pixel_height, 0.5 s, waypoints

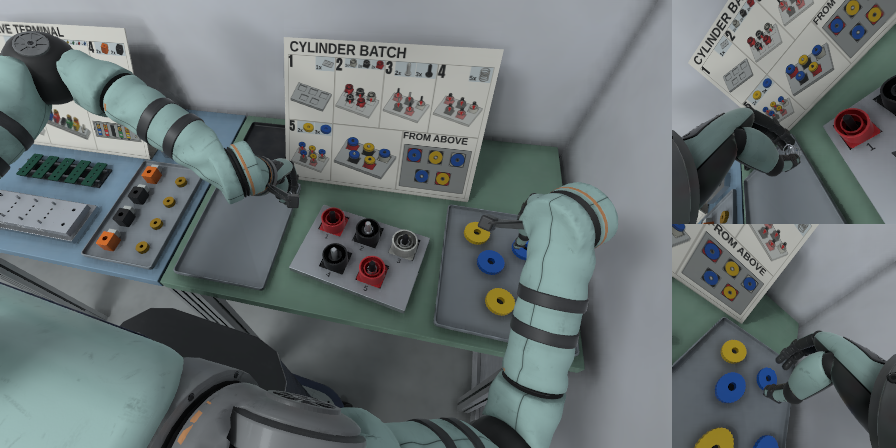R 270 540 321, 0 100 0, 47 0 88, 32, tips 13 17 105, 20 62 106, 6 62 105. L -137 556 437, 0 100 1, -23 1 -97, 12, tips 13 -27 104, 20 -51 105, 6 -53 105. Base. Camera 661, -7 83 55, 100 8 0

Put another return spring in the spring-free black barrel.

R521232121500500500501t500500500i500500500m500500500 L322230102500500500488t500497499i500502500m500502499 B500500500
